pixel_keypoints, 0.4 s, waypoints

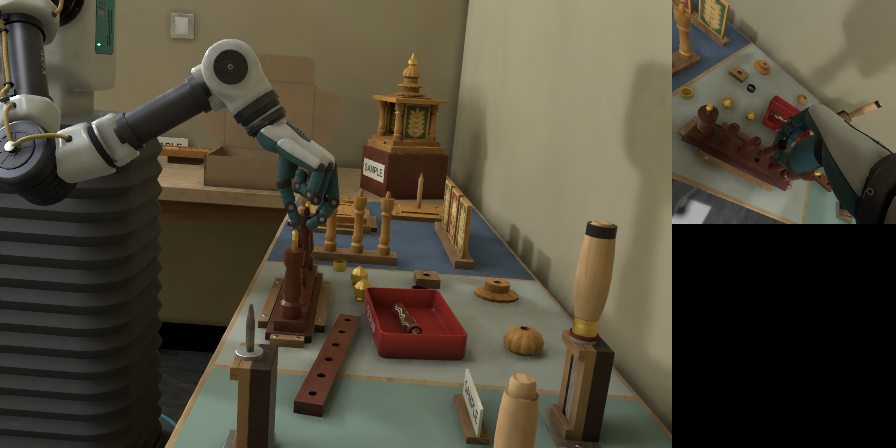R -43 -8 885, -6 97 23, 100 7 -2, 9, tips 15 35 124, 24 60 126, 6 57 125, -10 43 56, -22 42 51. Base. Camera 1117, 7 -97 -23

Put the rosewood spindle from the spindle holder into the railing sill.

R469361494456490494470492495t501507498i498493498m500499499r500500501l501500501 B500500500
